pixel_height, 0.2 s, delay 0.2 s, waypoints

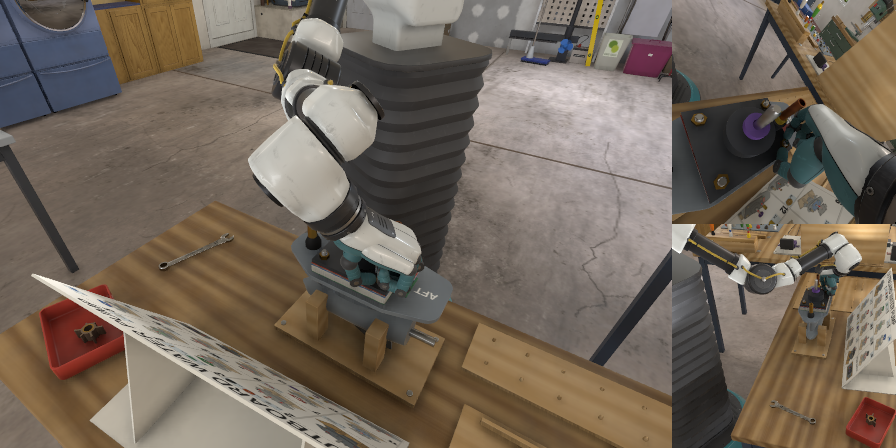R 64 373 349, 0 100 0, 100 0 8, 5, tips 18 33 106, 19 62 107, 7 43 70, -10 40 63, -21 39 57. Base. Camera 562, 1 61 79, 100 -1 0

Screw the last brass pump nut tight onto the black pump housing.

R380285190500474500501t500499500i500500500m500500502r500500502l501500500 B500500500
